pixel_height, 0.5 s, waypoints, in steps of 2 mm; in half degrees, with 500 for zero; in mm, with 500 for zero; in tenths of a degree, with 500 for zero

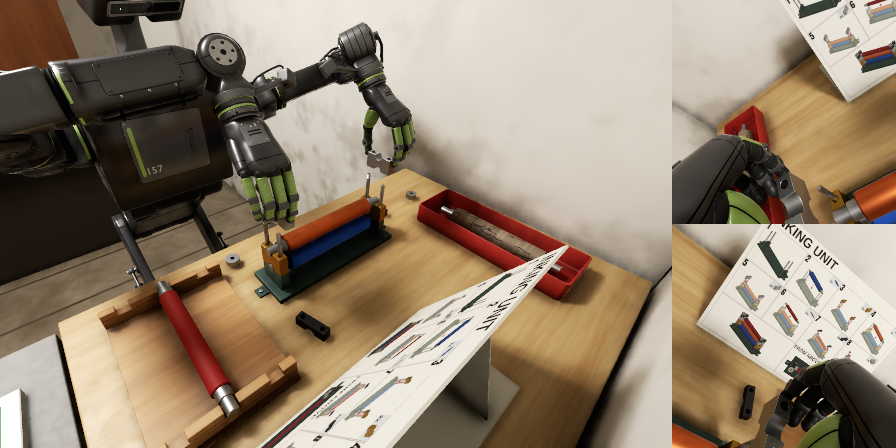R -92 299 449, 1 100 -1, 60 -1 -80, 50, tips 15 13 125, 21 87 125, 4 70 124, -13 73 122, -27 75 109. L 108 300 658, -1 100 1, -72 -1 69, 53, tips 16 -12 124, 22 -86 125, 4 -75 125, -13 -76 122, -28 -78 109. Base. Camera 1321, 2 60 80, 100 -3 0

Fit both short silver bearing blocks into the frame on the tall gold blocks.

R265204508500499500486t502518498i500483499m500500500r500501500l500500500 L378158509500500500485t501482498i499517499m500500500r500500500l500500500 B500500500
